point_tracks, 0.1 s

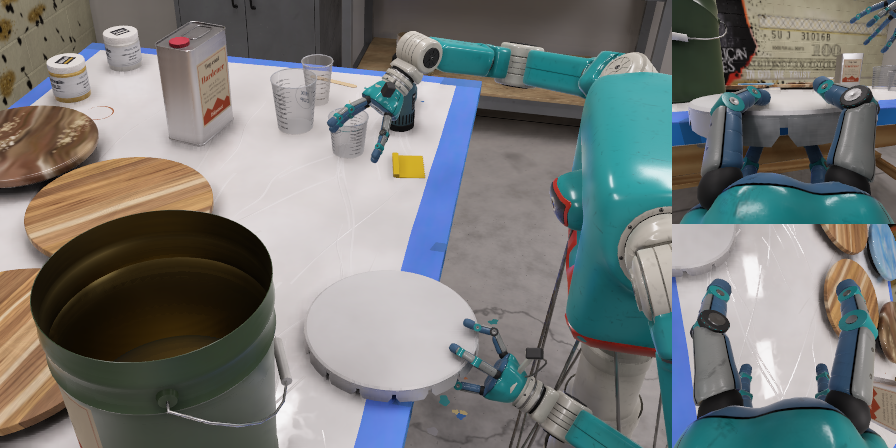R 37 -164 1519, -59 81 3, -55 -43 72, 126, tips 0 -73 123, 72 0 123, 0 72 123, -73 0 123. L 202 212 1314, -85 -52 11, 53 -85 7, 63, tips 0 48 123, 28 0 123, 0 -28 123, -29 0 123. Camera 951, 0 -81 -58
0: (389.9, 89.9, 1.516)
1: (375.4, 152.9, 1.467)
2: (333.2, 126.7, 1.571)
3: (0.000, -0.073, 0.123)
4: (0.072, 0.000, 0.123)
5: (0.000, 0.072, 0.123)
6: (-0.073, 0.000, 0.123)
10: (515.3, 386.2, 1.301)
11: (466.4, 327.1, 1.317)
12: (441.2, 368.7, 1.311)
13: (0.000, 0.048, 0.123)
14: (0.028, 0.000, 0.123)
15: (0.000, -0.028, 0.123)
16: (-0.029, 0.000, 0.123)

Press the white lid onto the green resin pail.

0: (390.0, 88.0, 1.517)
1: (375.7, 150.9, 1.468)
2: (333.6, 124.9, 1.573)
10: (515.8, 386.1, 1.300)
11: (466.1, 328.0, 1.315)
12: (442.3, 367.4, 1.310)
14: (0.023, 0.000, 0.123)
15: (0.000, -0.023, 0.123)
16: (-0.024, 0.000, 0.123)
